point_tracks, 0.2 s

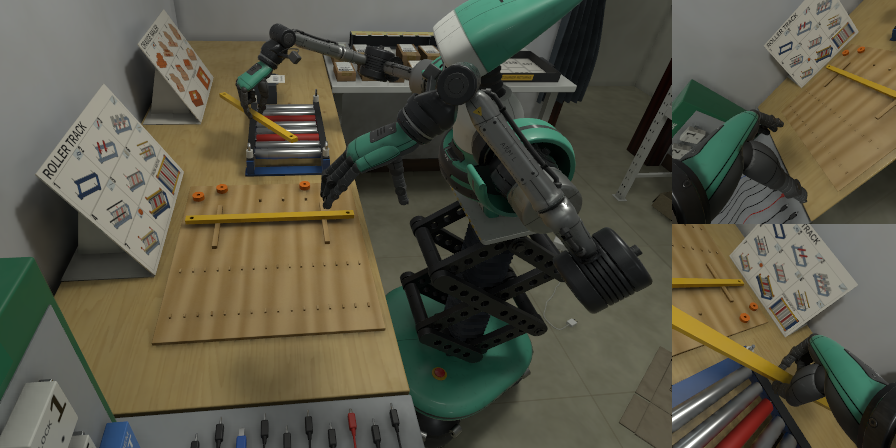R -231 -314 1284, -4 79 61, -84 31 -45, 6, tips 16 32 124, 18 61 126, 6 45 63, -10 43 56, -22 42 51. L 48 -44 718, -4 79 62, 100 6 -2, 96, tips 15 12 123, 21 -106 124, 4 -106 125, -13 -107 122, -28 -104 102. Base. Camera 710, 4 -78 -62
0: (250.3, 70.1, 1.210)
1: (257.6, 111.3, 1.290)
2: (249.1, 113.2, 1.278)
3: (0.016, 0.032, 0.124)
4: (0.018, 0.061, 0.126)
5: (0.006, 0.045, 0.063)
6: (-0.010, 0.043, 0.056)
7: (-0.022, 0.042, 0.051)
10: (372.2, 125.4, 0.644)
11: (402.1, 197.3, 0.717)
12: (329.0, 192.7, 0.719)
13: (0.015, 0.012, 0.123)
14: (0.021, -0.106, 0.124)
15: (0.004, -0.106, 0.125)
16: (-0.013, -0.107, 0.122)
17: (-0.028, -0.104, 0.102)
base: (0.000, 0.000, 0.000)

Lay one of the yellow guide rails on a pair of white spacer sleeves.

0: (248.9, 64.4, 1.239)
1: (255.1, 105.4, 1.317)
2: (248.3, 106.2, 1.310)
3: (0.021, 0.052, 0.117)
4: (0.019, 0.041, 0.118)
6: (-0.010, 0.042, 0.056)
7: (-0.021, 0.042, 0.051)
10: (372.5, 125.5, 0.644)
11: (402.4, 197.4, 0.717)
12: (329.2, 192.9, 0.719)
